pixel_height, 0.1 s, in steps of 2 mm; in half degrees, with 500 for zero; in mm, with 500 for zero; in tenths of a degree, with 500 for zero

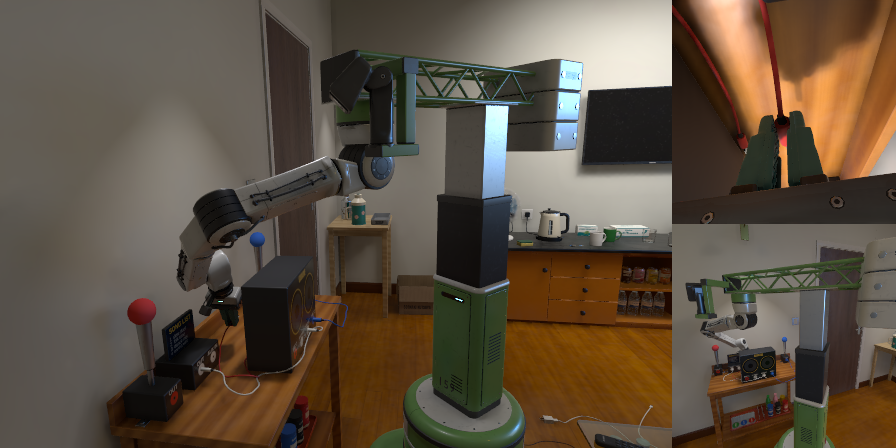R -339 526 1143, 5 92 38, -99 0 14, 12. Base. Camera 1376, -1 20 98, 100 3 0

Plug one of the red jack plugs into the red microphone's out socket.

R222321434500475500488 B500500500
